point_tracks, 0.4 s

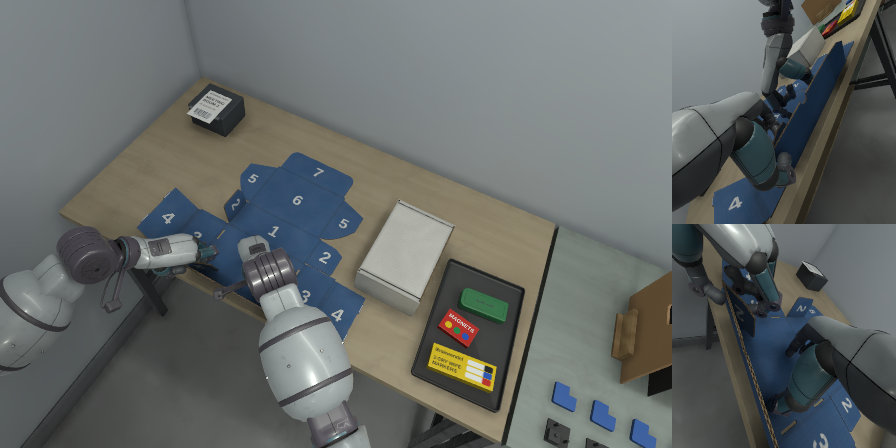R -192 122 1055, -9 54 84, -27 -82 50, 55, tips 21 6 153, 21 109 154, 9 54 93. L -329 94 1024, 6 30 95, -91 40 -7, 18, tips 24 -32 133, 25 -85 135, 8 -54 93. Base. Camera 987, 8 -54 -84
0: (250.7, 249.6, 0.955)
1: (257.3, 288.3, 1.037)
2: (251.6, 260.6, 1.074)
3: (0.021, 0.006, 0.153)
4: (0.021, 0.109, 0.154)
5: (0.009, 0.054, 0.093)
10: (171.7, 251.5, 0.910)
11: (185.4, 266.9, 1.023)
12: (200.6, 260.3, 1.025)
13: (0.024, -0.032, 0.133)
14: (0.025, -0.085, 0.135)
15: (0.008, -0.054, 0.093)
base: (0.000, 0.000, 0.000)

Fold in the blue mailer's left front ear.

0: (251.3, 254.4, 0.968)
1: (257.2, 288.9, 1.054)
2: (252.5, 267.0, 1.083)
3: (0.022, 0.016, 0.154)
4: (0.022, 0.105, 0.155)
10: (174.7, 254.7, 0.909)
11: (188.0, 267.2, 1.024)
12: (203.4, 266.8, 1.022)
